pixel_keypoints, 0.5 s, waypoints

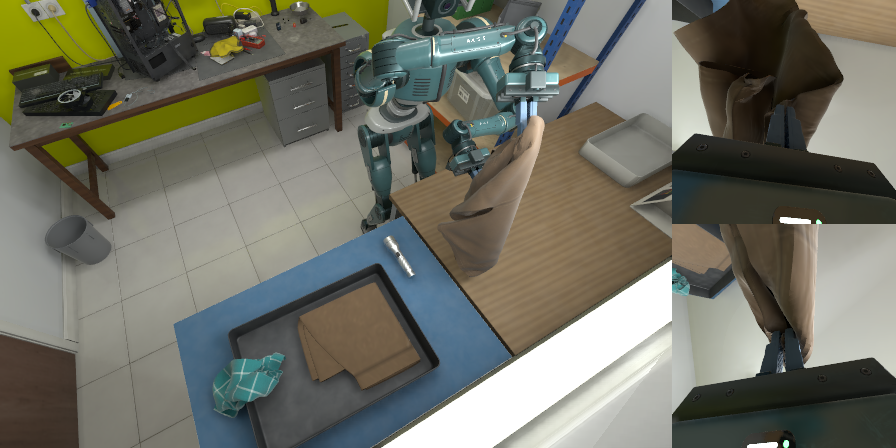R 418 -203 690, -1 100 1, 100 1 -4, 6. L 444 -103 935, 31 90 -29, 95 -29 11, 2. Base. Camera 1021, -4 -54 -84

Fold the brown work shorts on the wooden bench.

R679281503682363518690361523 L652375477667428492663431498 B500500500
